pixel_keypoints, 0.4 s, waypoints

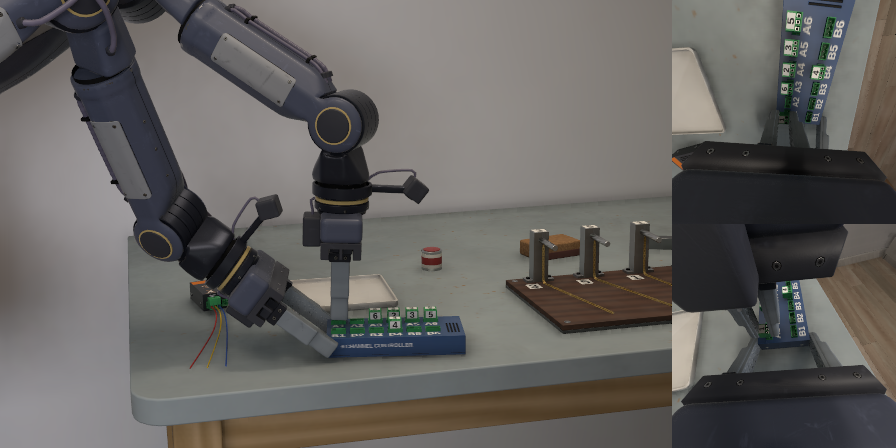R -12 129 1250, 80 58 12, -2 23 -97, 70. L 4 99 1266, -2 97 24, -1 24 -97, 14. Camera 436, -3 -97 -23

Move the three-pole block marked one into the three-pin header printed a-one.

R407579500490652496488686504 L505480501502629506502622496
